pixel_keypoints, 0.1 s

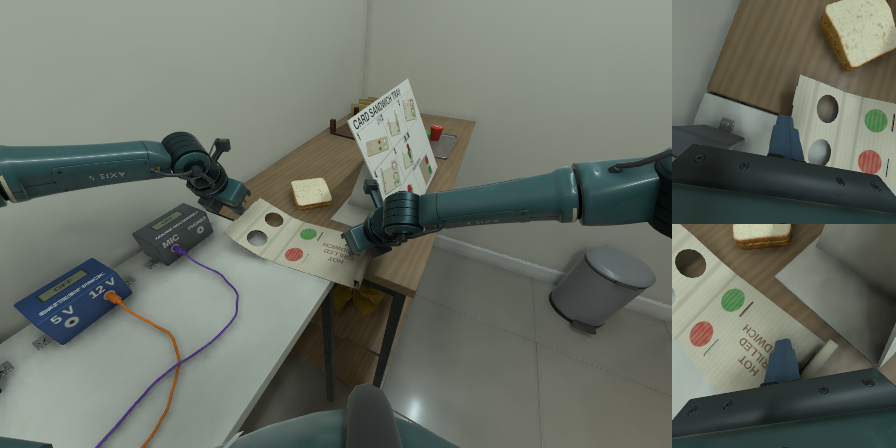R 43 45 607, -30 28 91, 86 -32 39, 0. L -233 -35 632, 8 37 92, 93 31 -20, 0. Base. Head 6 40. Camera 441, 0 -77 -64

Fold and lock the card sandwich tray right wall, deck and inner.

R540513516514536512521532512 L381421460410467466403463467 B500500500
